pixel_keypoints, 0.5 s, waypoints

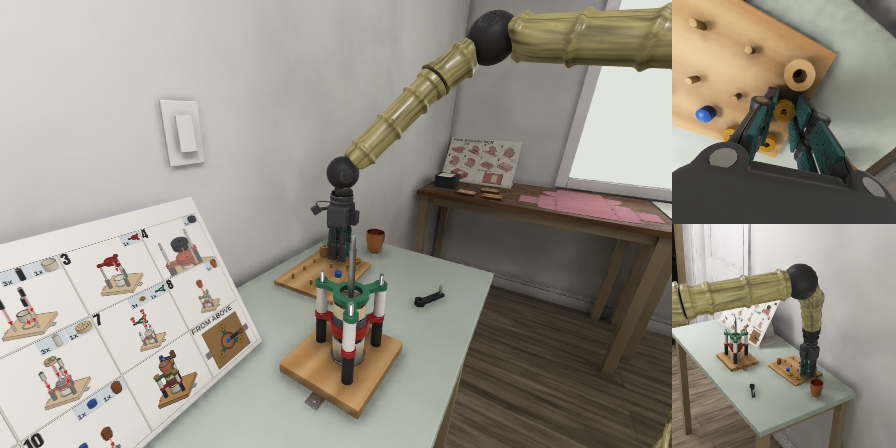R 10 81 891, -4 94 35, 37 -31 88, 25. Base. Camera 423, 3 -94 -35

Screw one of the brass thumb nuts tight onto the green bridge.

R504462467501527472505520464 B500500500
